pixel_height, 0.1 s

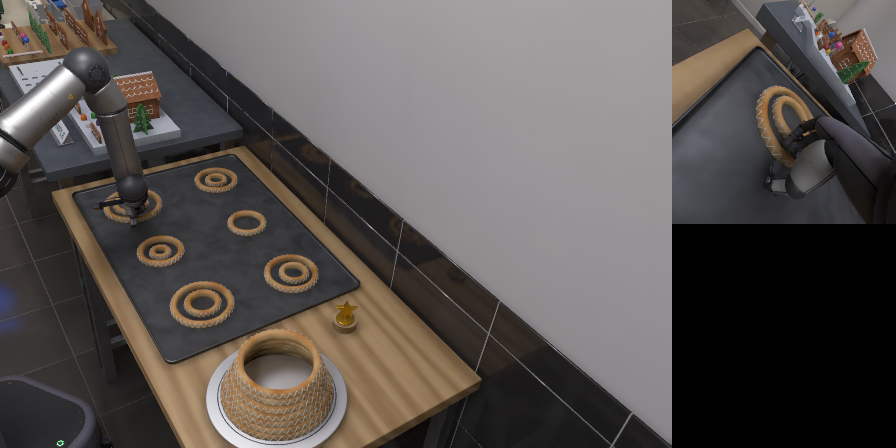R -449 1008 1306, 0 100 1, -26 -1 96, 13, tips 14 21 91, 14 58 91, 6 37 63, -8 34 55. Base. Camera 1022, 5 60 80, 100 -9 0

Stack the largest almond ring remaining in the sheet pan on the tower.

R133216013500500500499t500500500i499500501m500500500r500500500 B500500500
